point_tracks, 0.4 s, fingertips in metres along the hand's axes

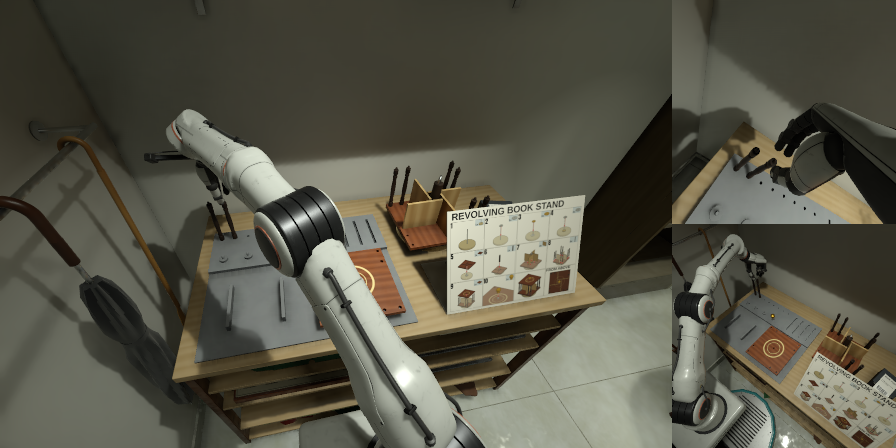R -361 -94 893, 0 74 68, -19 -67 72, 28, tips 21 42 176, 34 91 178, 9 91 178, -14 57 94, -30 55 84. Base. Camera 1567, 0 -74 -67
0: (208.5, 159.3, 0.812)
1: (219.2, 197.8, 0.876)
2: (220.7, 188.8, 0.910)
3 thumb: (0.021, 0.042, 0.176)
4 index: (0.034, 0.091, 0.178)
5 middle: (0.009, 0.091, 0.178)
6 ring: (-0.014, 0.057, 0.094)
7 little: (-0.030, 0.055, 0.084)
base: (0.000, 0.000, 0.000)

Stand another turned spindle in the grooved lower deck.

0: (210.7, 165.9, 0.825)
1: (221.0, 203.3, 0.890)
2: (222.5, 194.2, 0.924)
3 thumb: (0.022, 0.042, 0.176)
6 ring: (-0.014, 0.058, 0.093)
7 little: (-0.030, 0.055, 0.085)
